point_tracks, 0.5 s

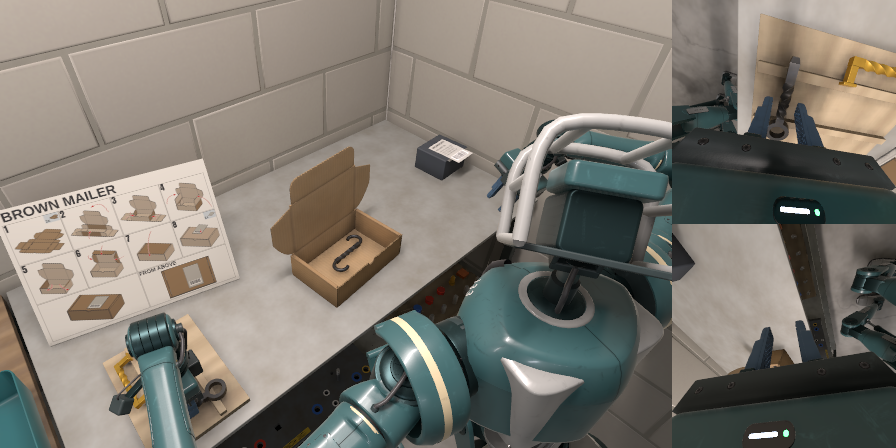R 387 -57 1051, -25 54 80, 49 78 -38, 32. L -271 323 799, 1 74 67, -65 -51 57, 32. Base. Camera 825, 0 -74 -67
0: (527.4, 166.6, 0.955)
1: (490.5, 190.8, 1.061)
2: (504.4, 207.5, 1.041)
10: (168.1, 367.0, 0.718)
11: (179.3, 390.9, 0.814)
12: (192.2, 412.0, 0.784)
base: (0.000, 0.000, 0.000)

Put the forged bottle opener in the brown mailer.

0: (527.2, 166.7, 0.955)
1: (490.3, 190.8, 1.061)
2: (504.2, 207.6, 1.042)
10: (171.7, 373.6, 0.731)
11: (182.2, 396.1, 0.827)
12: (195.1, 417.1, 0.798)
